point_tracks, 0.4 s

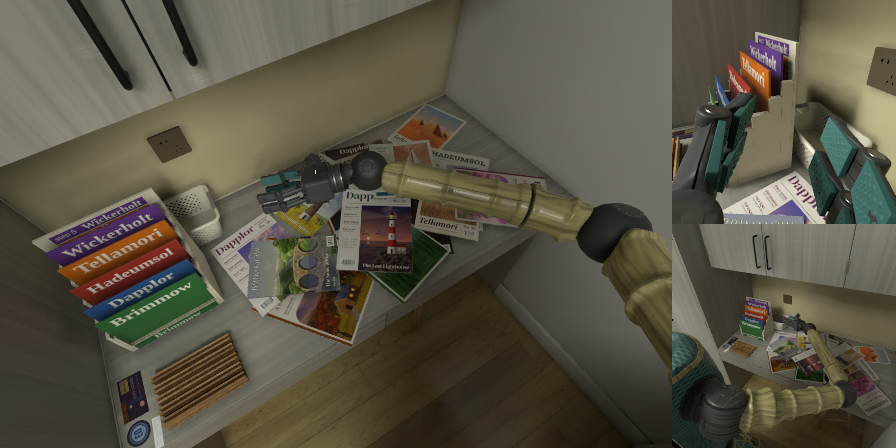R -152 -69 820, -97 20 14, -3 -66 75, 56. Base. Camera 909, -7 -56 -83
0: (319.2, 181.2, 0.803)
1: (266.7, 203.1, 0.792)
2: (270.4, 183.2, 0.849)
base: (0.000, 0.000, 0.000)

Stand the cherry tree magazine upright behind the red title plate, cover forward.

0: (368.3, 201.2, 0.795)
1: (311.5, 204.0, 0.795)
2: (322.1, 190.5, 0.858)
base: (0.000, 0.000, -0.001)
